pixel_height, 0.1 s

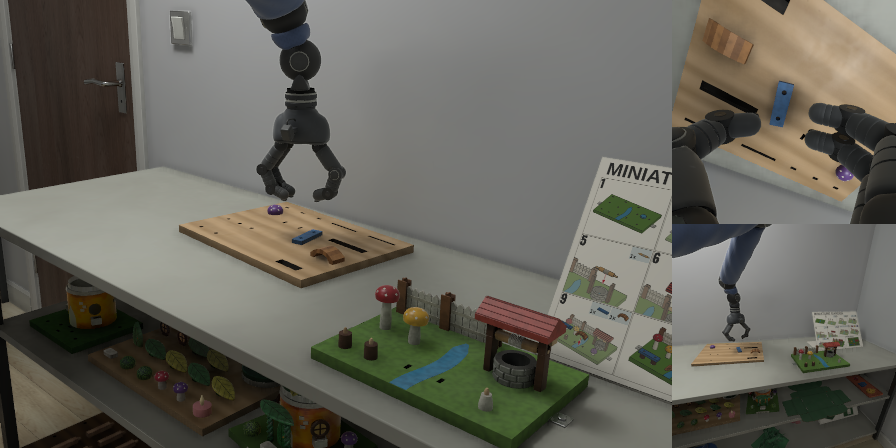R -57 372 1345, 2 100 -1, -93 3 36, 45, tips 0 -34 159, 15 33 160, -15 33 160. Base. Camera 475, 1 30 95, 100 -2 0

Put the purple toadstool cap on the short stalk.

R294192100501505501499t500500500i500500500m500500500
